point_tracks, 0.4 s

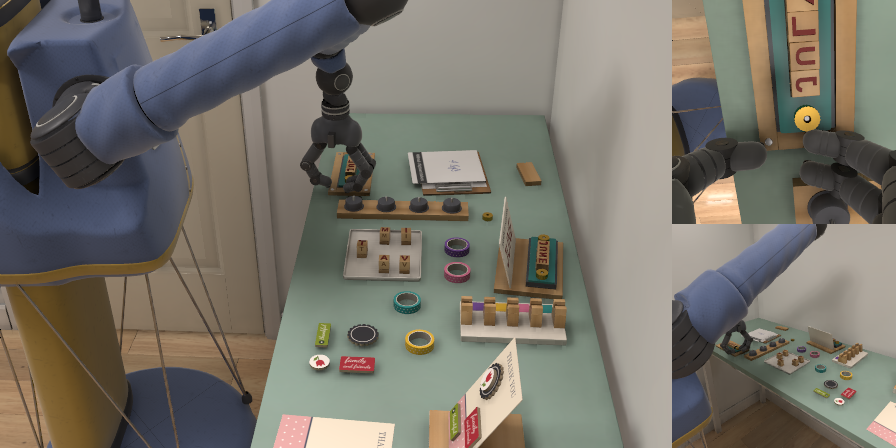R 5 -84 1940, 3 84 53, 97 10 -22, 30, tips 0 -27 158, 15 26 160, -15 25 160. Base. Camera 985, -4 -85 -53
0: (335.6, 137.5, 1.876)
1: (326.7, 184.6, 1.945)
2: (348.2, 186.7, 1.934)
3: (0.000, -0.027, 0.158)
4: (0.015, 0.026, 0.160)
5: (-0.015, 0.025, 0.160)
base: (0.000, 0.000, 0.000)

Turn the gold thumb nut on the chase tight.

0: (354.9, 131.4, 1.898)
1: (345.3, 178.3, 1.968)
2: (366.5, 180.3, 1.957)
3: (0.000, -0.026, 0.158)
4: (0.015, 0.025, 0.160)
